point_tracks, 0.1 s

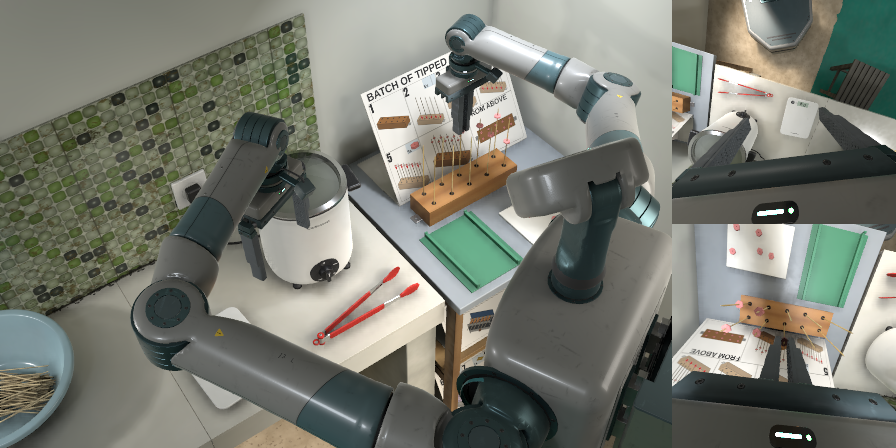R 296 -231 1964, 7 67 74, -81 47 -35, 11. L -97 40 1480, 8 68 73, -53 65 -54, 128. Base. Camera 1518, -8 -67 -74
0: (462.3, 85.3, 1.875)
1: (465.1, 122.7, 1.969)
2: (455.0, 128.3, 1.958)
10: (271.7, 198.4, 1.392)
11: (256.6, 273.5, 1.440)
12: (303.4, 218.3, 1.520)
base: (0.000, 0.000, 0.000)

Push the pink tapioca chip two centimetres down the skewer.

0: (462.0, 89.2, 1.882)
1: (465.2, 126.4, 1.976)
2: (455.1, 132.0, 1.965)
10: (271.6, 198.0, 1.392)
11: (256.6, 273.2, 1.440)
12: (303.3, 217.9, 1.521)
